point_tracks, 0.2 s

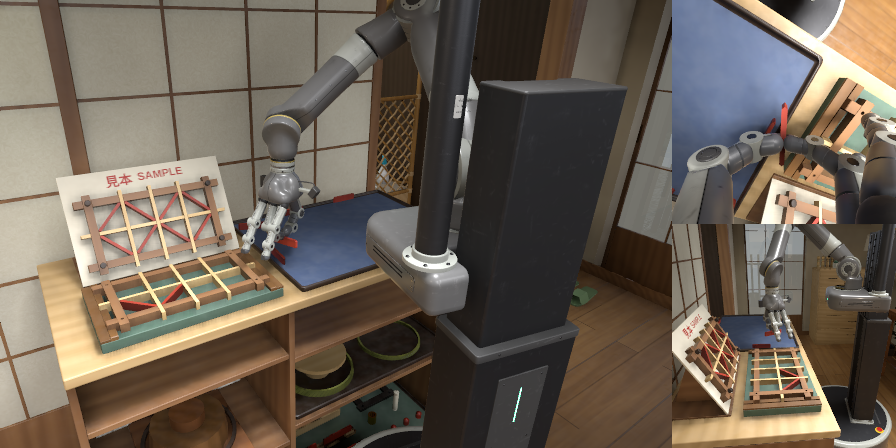R -136 33 1230, -4 92 38, -52 31 -80, 0, tips 0 -13 158, 30 106 171, 0 9 160, -30 107 171. Base. Camera 1432, 3 -91 -41
0: (281.6, 191.2, 1.185)
1: (284.0, 234.5, 1.238)
2: (279.3, 237.1, 1.222)
3: (0.000, -0.013, 0.158)
4: (0.030, 0.106, 0.171)
5: (0.000, 0.009, 0.160)
6: (-0.030, 0.107, 0.171)
base: (0.000, 0.000, 0.000)

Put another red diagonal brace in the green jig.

0: (257.0, 194.7, 1.158)
1: (260.4, 238.8, 1.212)
2: (255.9, 241.6, 1.196)
3: (0.000, -0.002, 0.151)
4: (0.030, 0.103, 0.173)
5: (0.000, -0.008, 0.149)
6: (-0.030, 0.105, 0.171)
